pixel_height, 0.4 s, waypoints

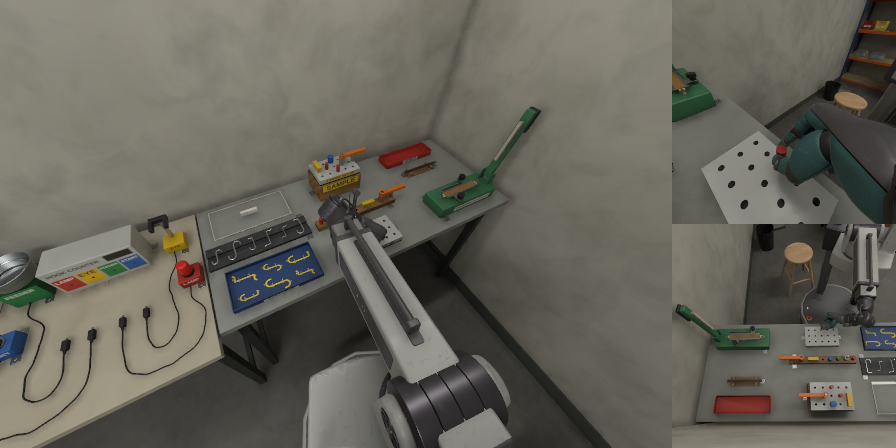R 157 705 535, 36 82 45, 79 -1 -62, 0, tips 15 37 122, 16 62 122, 7 33 70, -8 29 64, -17 31 56. Base. Camera 784, 0 78 63, 100 0 0

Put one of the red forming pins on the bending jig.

R378232077500500500501t502515494i502486496m500500500r500500499l500500501 B500500500
